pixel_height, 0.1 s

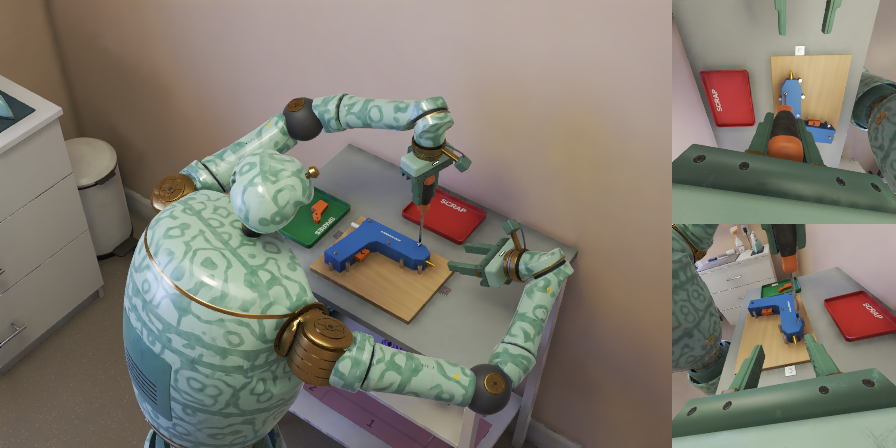R 263 1395 1314, -74 41 54, 59 1 80, 56. L 184 1309 1417, -1 100 0, -78 -1 -63, 29. Base. Camera 1514, 0 70 71, 100 0 0

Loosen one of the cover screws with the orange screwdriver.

R461256119 L423194205500559499471 B500500500
